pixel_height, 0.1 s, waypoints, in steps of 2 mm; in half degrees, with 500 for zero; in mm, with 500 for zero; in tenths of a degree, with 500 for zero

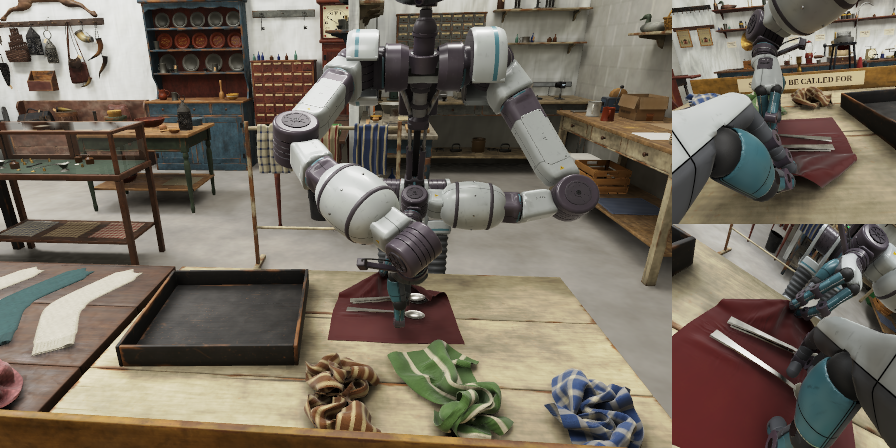R 138 580 904, 0 100 1, 14 0 99, 36, tips 22 19 143, 23 96 142, 8 55 92. L 130 561 1092, -46 80 -38, -18 34 92, 0, tips 20 -49 154, 30 -63 155, 6 -61 155. Base. Camera 1402, -1 36 93, 100 2 0

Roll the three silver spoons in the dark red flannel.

R396310413500500500483t502513490i503487494m500500500 L386270420501500499500t502486496i499511496m501505498 B500499500
